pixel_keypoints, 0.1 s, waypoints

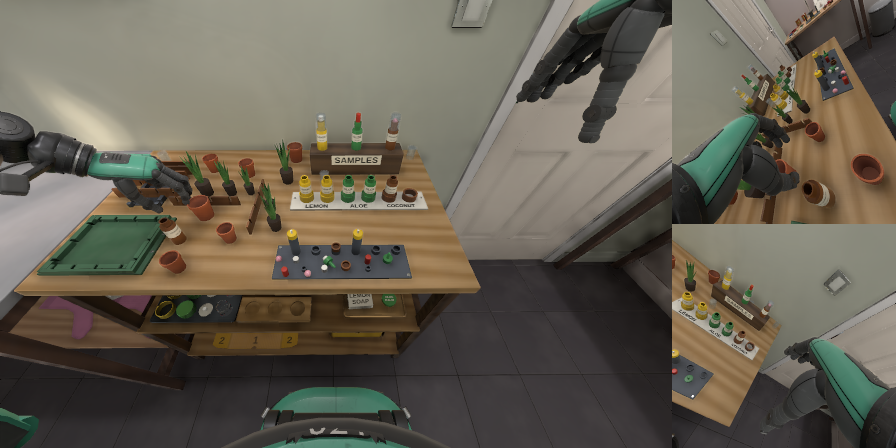R 275 -144 280, 1 66 75, 0 -75 66, 96, tips 15 -12 123, 21 106 124, 4 106 125, -13 107 122, -28 104 102. L -369 -48 501, 17 59 79, -91 41 -11, 46, tips 14 -16 125, 24 -77 125, 7 -78 125, -10 -40 66, -22 -39 60. Base. Head 0 42. Camera 465, 0 -66 -75

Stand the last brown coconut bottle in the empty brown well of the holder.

R821124500752361501691304500 L275409505311482504343465500t500500500i500500500m500500500r500501500l500500500 B500500500 E500498
